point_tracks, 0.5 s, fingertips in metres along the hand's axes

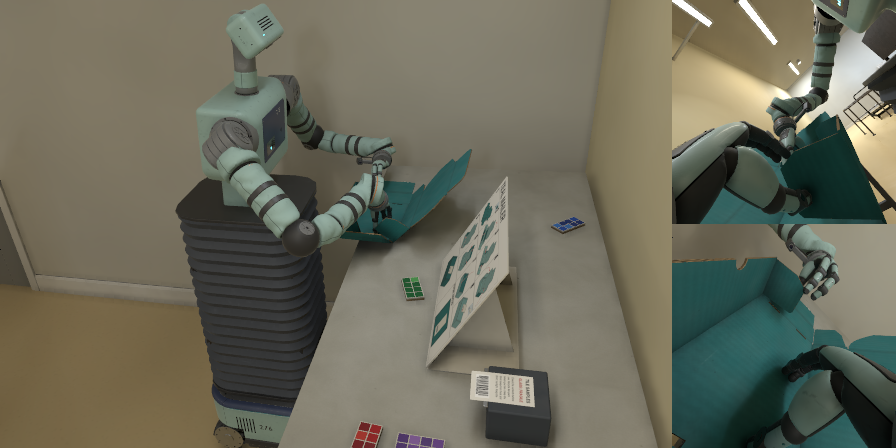R 135 7 1813, 8 86 51, 41 -49 77, 74, tips 13 -4 104, 18 83 105, 4 82 105. L 126 -116 1930, -11 96 -27, 3 28 96, 44, tips 13 -15 105, 17 -68 106, 4 -74 105. Base. Camera 922, -7 -87 -49
0: (378.4, 189.6, 1.753)
1: (374.4, 233.2, 1.777)
2: (385.6, 217.6, 1.850)
3 thumb: (0.013, -0.004, 0.104)
4 index: (0.018, 0.083, 0.105)
5 middle: (0.004, 0.082, 0.105)
10: (377.9, 151.7, 1.963)
11: (374.2, 189.8, 1.961)
12: (374.9, 183.1, 1.900)
13 thumb: (0.013, -0.015, 0.105)
14 index: (0.017, -0.068, 0.106)
15 middle: (0.004, -0.074, 0.105)
base: (0.000, 0.000, 0.000)

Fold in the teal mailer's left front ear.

0: (379.1, 192.0, 1.758)
1: (374.3, 235.6, 1.779)
2: (385.7, 220.4, 1.854)
3 thumb: (0.013, -0.004, 0.105)
5 middle: (0.003, 0.087, 0.107)
10: (372.6, 159.9, 1.929)
11: (365.2, 198.1, 1.941)
12: (363.0, 193.7, 1.882)
13 thumb: (0.013, -0.011, 0.105)
14 index: (0.018, -0.067, 0.105)
15 middle: (0.004, -0.067, 0.105)
